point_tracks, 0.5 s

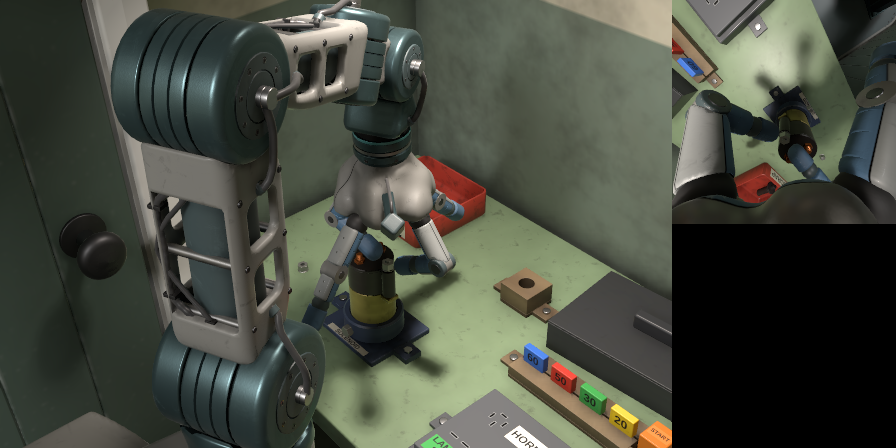R 59 56 1043, 7 81 58, -74 -35 58, 22, tips 0 -21 128, 124 0 138, 0 20 127, -124 0 138. Camera 767, -7 -81 -59
0: (383.3, 183.2, 0.973)
1: (402.5, 279.8, 1.031)
2: (373.7, 265.6, 1.055)
3: (0.000, -0.021, 0.128)
4: (0.124, 0.000, 0.138)
5: (0.000, 0.020, 0.127)
6: (-0.124, 0.000, 0.138)

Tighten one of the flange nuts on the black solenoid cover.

0: (383.4, 183.3, 0.973)
1: (404.9, 267.8, 1.048)
2: (370.1, 277.1, 1.039)
6: (-0.124, 0.000, 0.139)
